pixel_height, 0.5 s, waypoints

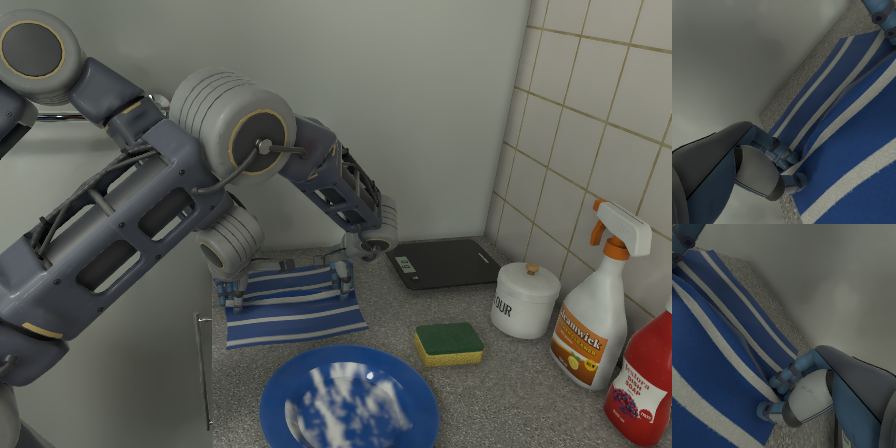R 30 524 775, -1 100 2, -29 -2 96, 20, tips 13 12 105, 18 43 106, 3 46 105, -11 41 102. L -154 524 718, 0 100 2, 30 2 -95, 13, tips 12 -19 104, 18 -43 106, 4 -45 105, -11 -43 103. Camera 537, 2 45 89, 100 -4 0

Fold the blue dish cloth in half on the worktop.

R338288007500500500484t500514498i500494497m500494499r500498500 L235302008500500500487t502481496i499510495m500507498r500504499
